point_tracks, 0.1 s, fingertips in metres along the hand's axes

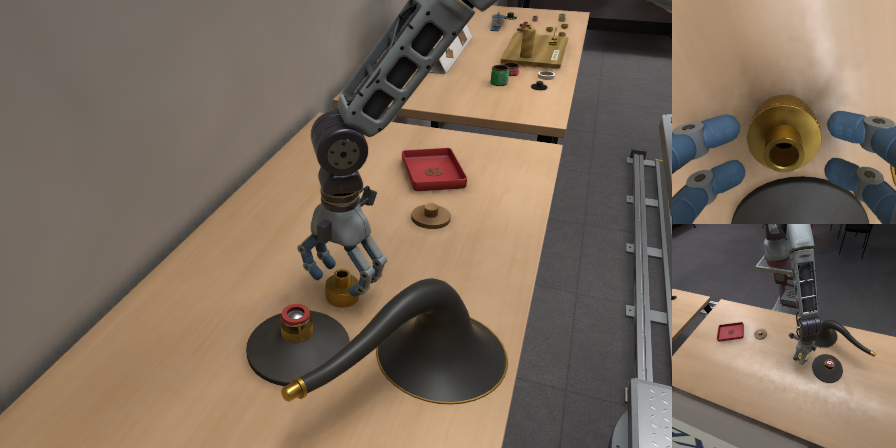R 11 92 1034, 3 84 55, 81 30 -50, 57, tips 18 -36 136, 18 37 137, -18 37 137, -18 -37 137. Camera 677, -2 -84 -54
0: (339.7, 217.6, 0.968)
1: (323.0, 269.9, 1.053)
2: (360.3, 285.8, 1.015)
3 thumb: (0.018, -0.036, 0.136)
4 index: (0.018, 0.037, 0.137)
5 middle: (-0.018, 0.037, 0.137)
6 ring: (-0.018, -0.037, 0.137)

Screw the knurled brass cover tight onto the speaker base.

0: (340.1, 229.8, 0.981)
1: (323.4, 280.5, 1.065)
2: (360.3, 296.6, 1.027)
4 index: (0.018, 0.036, 0.137)
6 ring: (-0.018, -0.036, 0.137)
